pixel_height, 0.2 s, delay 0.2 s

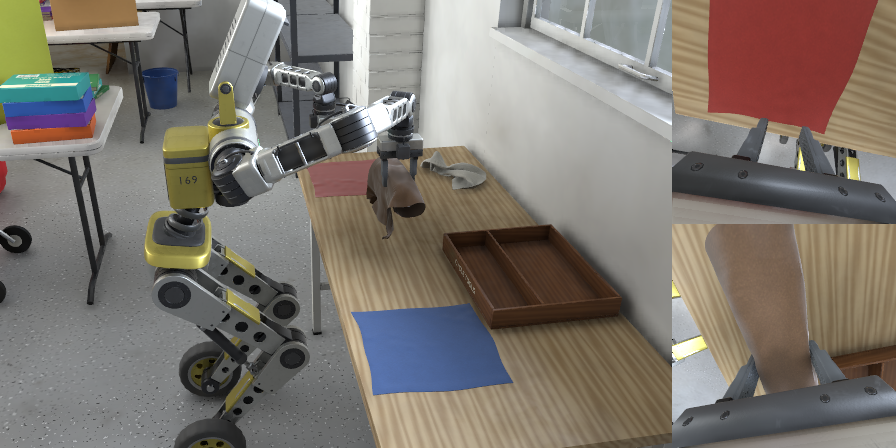R 161 714 1603, 0 100 0, 99 0 16, 63. L -38 754 1930, 0 100 0, 16 0 -99, 44. Base. Camera 866, 0 47 89, 100 0 0

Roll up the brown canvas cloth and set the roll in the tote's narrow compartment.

R397179154500500500490 L324149112 B510500508
